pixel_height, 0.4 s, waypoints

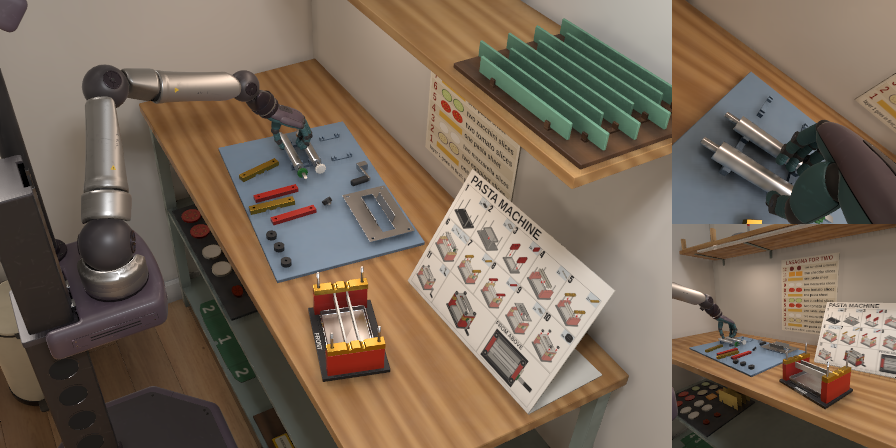R -135 1225 1762, 0 100 0, 94 0 34, 32, tips 15 23 124, 21 70 126, 4 70 125, -13 71 122, -28 73 110. Base. Camera 1290, -1 65 76, 100 1 0

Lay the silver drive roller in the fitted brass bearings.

R289151036500500499500t500499500i500500500m500500500l500500500
